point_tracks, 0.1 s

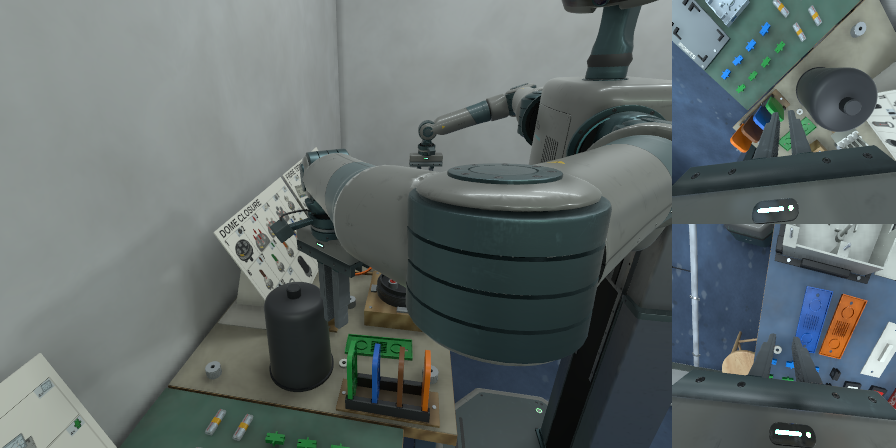R 371 -133 1506, 4 91 40, -99 -2 15, 30. L 0 162 629, 4 91 42, -68 -28 68, 16. Base. Camera 601, -4 -91 -41
0: (424.4, 163.8, 1.457)
1: (428.8, 191.7, 1.502)
2: (416.6, 191.5, 1.510)
10: (331.7, 255.8, 0.579)
11: (328.1, 310.3, 0.641)
12: (342.2, 319.6, 0.617)
base: (0.000, 0.000, 0.000)

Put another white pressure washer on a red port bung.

0: (425.4, 165.1, 1.503)
1: (429.5, 192.1, 1.548)
2: (417.7, 191.8, 1.558)
10: (331.7, 255.8, 0.579)
11: (328.1, 310.2, 0.641)
12: (342.2, 319.5, 0.617)
